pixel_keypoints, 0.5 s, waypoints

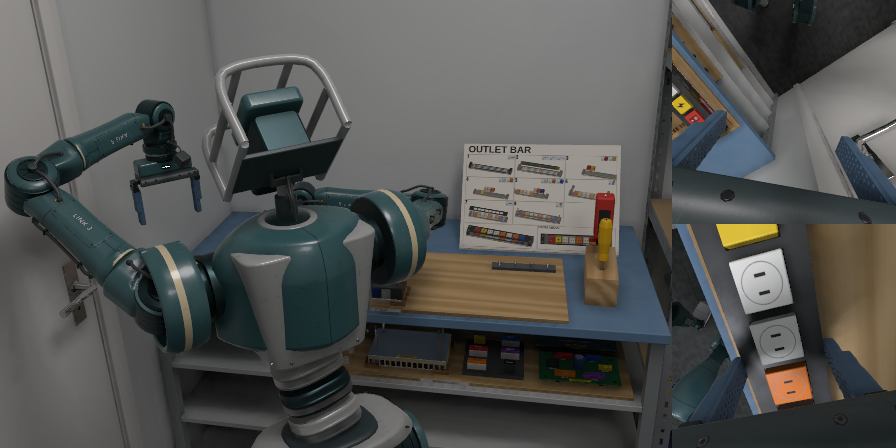R -68 127 1771, 6 92 38, 24 -38 89, 75. L -352 -25 1502, 6 92 38, -87 23 -44, 110. Base. Camera 836, -6 -92 -38

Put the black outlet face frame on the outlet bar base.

R468508501466589496478560504 L326400500 B500500500
